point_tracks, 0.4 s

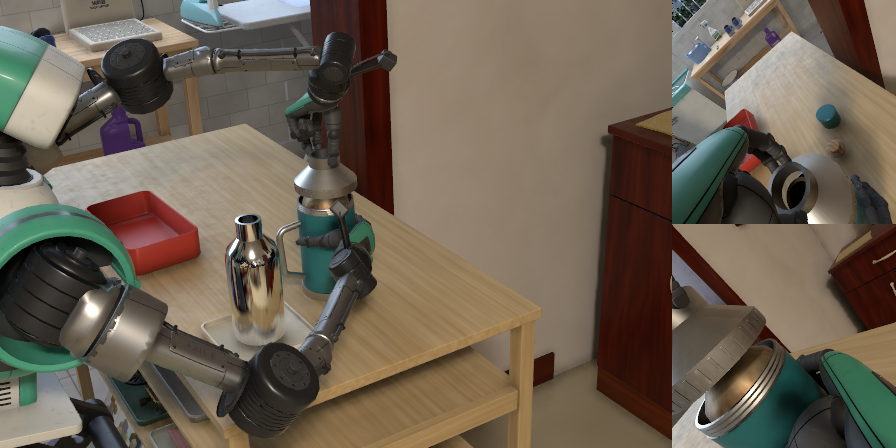R -15 14 1666, -61 -10 79, 77 -32 55, 96, tips 16 -10 123, 22 106 124, 5 101 127, -11 101 122, -28 99 105. L -22 -120 1603, 6 90 42, 47 35 -81, 46, tips 16 -18 124, 23 -79 126, 6 -78 125, -10 -43 56, -22 -42 51. Base. Camera 834, -6 -90 -42
0: (369.5, 238.0, 1.572)
1: (301.3, 241.2, 1.634)
2: (351.4, 220.3, 1.698)
3: (0.016, -0.010, 0.123)
4: (0.022, 0.106, 0.124)
5: (0.005, 0.101, 0.127)
6: (-0.011, 0.101, 0.122)
7: (-0.028, 0.099, 0.105)
10: (317.4, 86.2, 1.552)
11: (331.0, 159.0, 1.576)
12: (313.4, 147.9, 1.630)
13: (0.016, -0.018, 0.124)
14: (0.023, -0.079, 0.126)
15: (0.006, -0.078, 0.125)
16: (-0.010, -0.043, 0.056)
17: (-0.022, -0.042, 0.051)
base: (0.000, 0.000, 0.000)

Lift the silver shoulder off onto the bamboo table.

0: (369.6, 239.2, 1.573)
1: (304.2, 241.4, 1.639)
2: (349.0, 222.8, 1.696)
3: (0.012, 0.019, 0.125)
4: (0.021, 0.079, 0.129)
5: (0.005, 0.088, 0.127)
6: (-0.012, 0.094, 0.123)
7: (-0.028, 0.100, 0.105)
10: (310.1, 55.4, 1.535)
11: (318.8, 128.8, 1.564)
12: (311.4, 119.8, 1.609)
13: (0.018, -0.049, 0.115)
14: (0.022, -0.062, 0.122)
15: (0.006, -0.064, 0.121)
17: (-0.021, -0.041, 0.051)
